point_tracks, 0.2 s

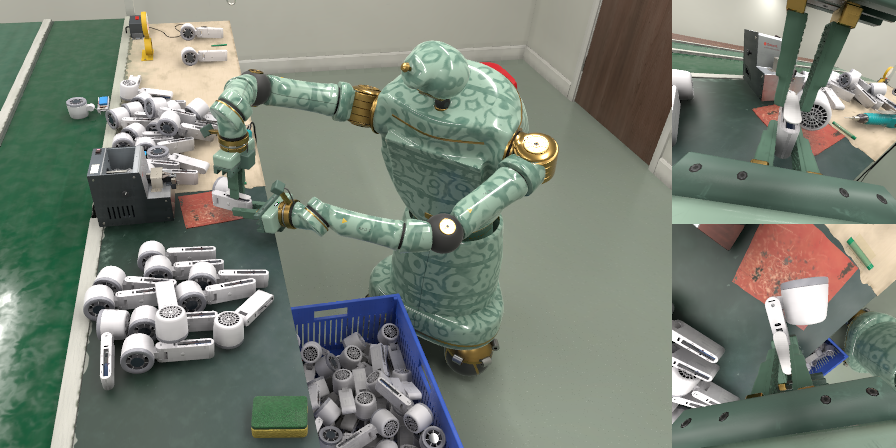R -234 -78 1482, -3 80 59, 39 -54 75, 16. L -230 -37 1511, -91 -10 41, 40 -54 74, 19. Camera 1685, 3 -80 -60
0: (233.0, 145.5, 1.411)
1: (232.5, 193.7, 1.469)
2: (240.3, 186.1, 1.496)
10: (283.1, 212.3, 1.462)
11: (243.8, 203.5, 1.526)
12: (235.6, 211.9, 1.497)

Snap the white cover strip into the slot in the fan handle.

0: (233.3, 148.2, 1.415)
1: (231.2, 197.8, 1.467)
2: (242.2, 187.0, 1.506)
10: (283.1, 212.3, 1.462)
11: (241.8, 205.4, 1.519)
12: (237.6, 209.8, 1.503)
